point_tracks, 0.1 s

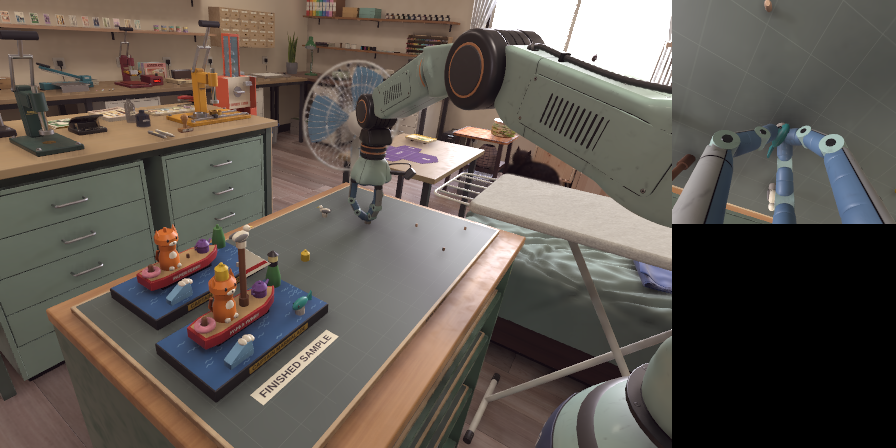R 77 -21 962, -5 90 43, -59 33 -74, 4, tips 0 -15 145, 5 5 144, -5 4 144. Base. Camera 433, 6 -90 -44
0: (370.7, 167.7, 0.910)
1: (368.8, 213.0, 0.970)
2: (363.8, 216.0, 0.953)
3: (0.000, -0.015, 0.145)
4: (0.005, 0.005, 0.144)
5: (-0.005, 0.004, 0.144)
base: (0.000, 0.000, 0.000)

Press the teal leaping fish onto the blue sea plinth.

0: (366.0, 161.8, 0.892)
1: (368.6, 206.8, 0.963)
2: (355.1, 213.4, 0.922)
3: (0.000, 0.018, 0.122)
4: (-0.025, -0.017, 0.112)
5: (0.027, -0.017, 0.110)
